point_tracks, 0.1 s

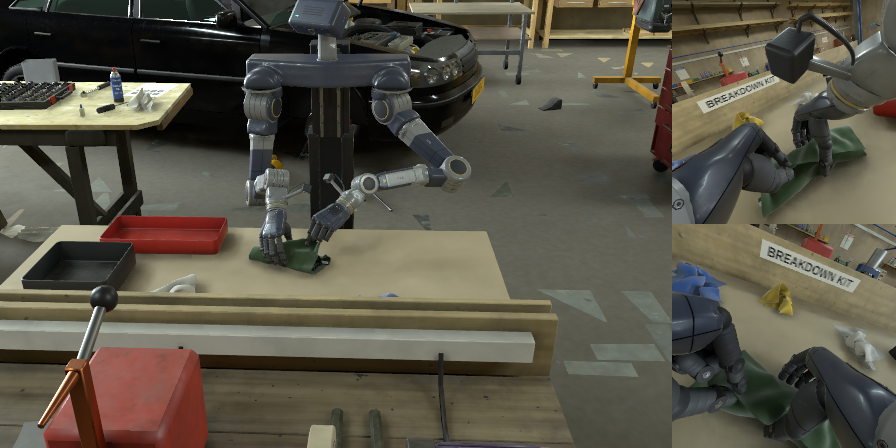R -143 96 1919, 28 93 26, -32 34 -88, 59, tips 13 0 124, 21 73 125, 4 74 126, -13 74 122, -28 77 110. L -76 54 1921, -48 83 28, 45 -5 89, 0, tips 14 -40 125, 17 -52 126, 6 -45 63, -10 -43 56, -22 -42 51. Base. Camera 1744, -1 -90 -43
0: (273.6, 217.7, 1.888)
1: (291.0, 250.8, 1.954)
2: (280.7, 261.2, 1.884)
3: (0.013, 0.000, 0.124)
4: (0.021, 0.073, 0.125)
5: (0.004, 0.074, 0.126)
6: (-0.013, 0.074, 0.122)
7: (-0.028, 0.077, 0.110)
10: (328.5, 207.0, 1.886)
11: (310.6, 241.3, 1.929)
12: (307.3, 241.8, 1.912)
13: (0.014, -0.040, 0.125)
14: (0.017, -0.052, 0.126)
15: (0.006, -0.045, 0.063)
16: (-0.010, -0.043, 0.056)
17: (-0.022, -0.042, 0.051)
base: (0.000, 0.000, 0.000)

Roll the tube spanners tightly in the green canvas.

0: (273.6, 217.8, 1.888)
1: (290.9, 251.1, 1.953)
2: (281.0, 261.1, 1.886)
3: (0.013, 0.002, 0.125)
5: (0.004, 0.073, 0.125)
6: (-0.013, 0.073, 0.122)
7: (-0.028, 0.078, 0.110)
10: (329.0, 207.2, 1.890)
11: (311.2, 241.4, 1.933)
12: (307.9, 241.9, 1.916)
13: (0.020, -0.076, 0.105)
14: (0.024, -0.016, 0.105)
17: (-0.022, -0.041, 0.051)
